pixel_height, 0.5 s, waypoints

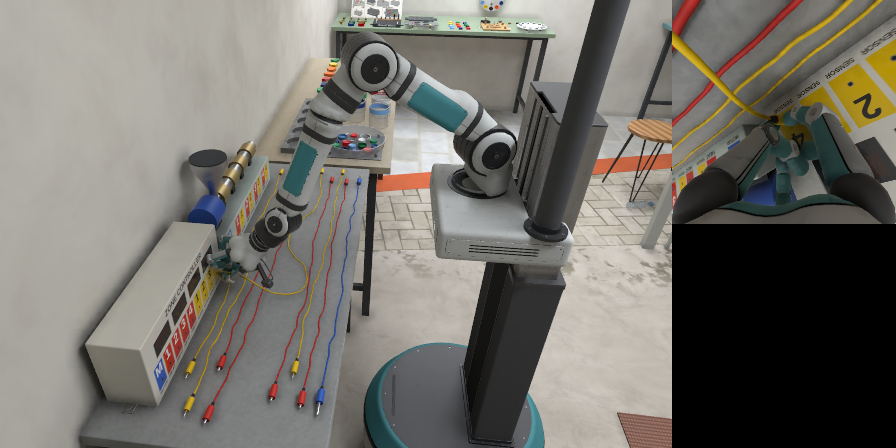R -288 825 998, -66 74 13, -72 -68 14, 39, tips 0 28 100, 9 -1 142, 16 22 108, -16 21 108, -13 -3 145. Base. Camera 872, 0 56 83, 100 0 0

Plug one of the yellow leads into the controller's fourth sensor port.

R221271048500500500499t500500500i485501491m500499500r500500500l519505487 B500500500
